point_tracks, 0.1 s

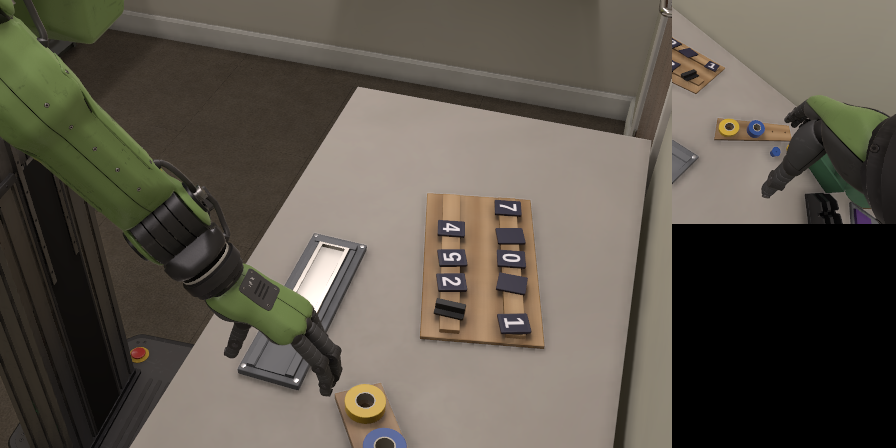R -62 152 949, 1 76 65, 97 16 -20, 96, tips 15 -12 123, 21 106 124, 4 106 125, -13 107 122. Base. Camera 946, -1 -76 -65
0: (274.6, 282.3, 0.870)
1: (231.5, 348.3, 0.960)
2: (329.9, 368.2, 0.937)
3: (0.015, -0.012, 0.123)
4: (0.021, 0.106, 0.124)
5: (0.004, 0.106, 0.125)
6: (-0.013, 0.107, 0.122)
base: (0.000, 0.000, 0.000)

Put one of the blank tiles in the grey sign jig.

5: (0.004, 0.104, 0.125)
